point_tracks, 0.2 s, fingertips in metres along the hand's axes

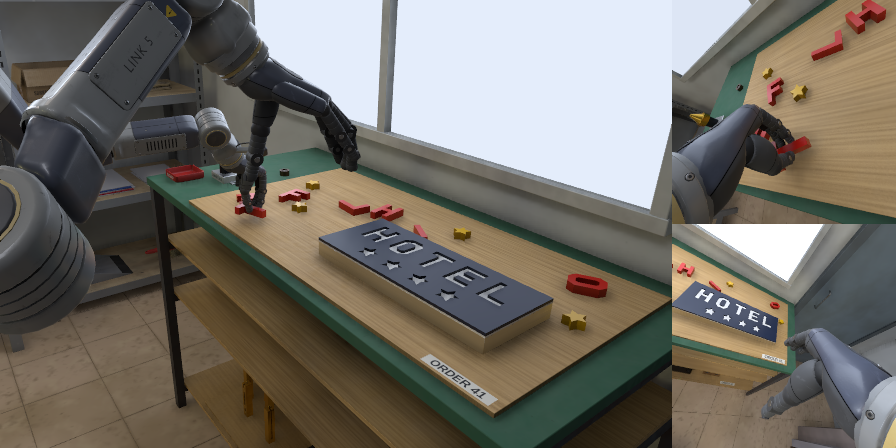R -47 -73 688, 2 88 47, 93 -19 31, 96, tips 15 -12 123, 21 106 124, 4 106 125, -13 107 122, -28 104 102. L -197 -45 1344, -1 92 39, -45 34 -83, 9, tips 14 -32 124, 24 -55 126, 6 -57 125, -9 -40 59, -21 -40 53. Base. Camera 533, 1 -92 -39
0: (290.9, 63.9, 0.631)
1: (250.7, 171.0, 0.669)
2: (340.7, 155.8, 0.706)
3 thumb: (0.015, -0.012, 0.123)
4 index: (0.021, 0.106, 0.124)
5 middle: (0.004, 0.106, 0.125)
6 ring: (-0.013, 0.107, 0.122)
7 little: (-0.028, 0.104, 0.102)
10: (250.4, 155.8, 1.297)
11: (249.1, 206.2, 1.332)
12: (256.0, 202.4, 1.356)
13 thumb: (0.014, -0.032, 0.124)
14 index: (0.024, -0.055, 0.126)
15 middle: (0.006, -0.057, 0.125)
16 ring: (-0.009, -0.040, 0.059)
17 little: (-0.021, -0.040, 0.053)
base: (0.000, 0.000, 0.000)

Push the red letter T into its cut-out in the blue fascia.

0: (290.4, 63.7, 0.630)
1: (250.3, 171.0, 0.669)
2: (340.4, 155.7, 0.705)
10: (249.5, 142.2, 1.257)
11: (248.9, 193.8, 1.297)
12: (255.4, 191.6, 1.311)
13 thumb: (0.017, -0.050, 0.118)
14 index: (0.022, -0.044, 0.122)
15 middle: (0.005, -0.049, 0.121)
16 ring: (-0.009, -0.041, 0.057)
17 little: (-0.021, -0.040, 0.052)
